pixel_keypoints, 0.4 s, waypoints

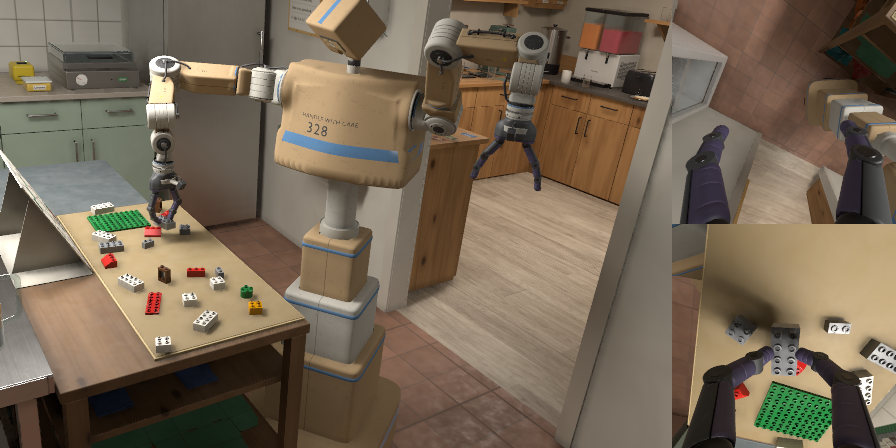R -507 -18 1895, -8 92 38, -61 26 -75, 24, tips 0 -20 145, 0 21 146. L 400 -106 1509, -9 92 39, -93 -22 30, 126, tips 0 75 146, 0 -74 147. Base. Camera 831, 9 -92 -38

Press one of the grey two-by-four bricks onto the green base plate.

R308419532314474528305475536t500530484i500457474 L678358500 B500500500
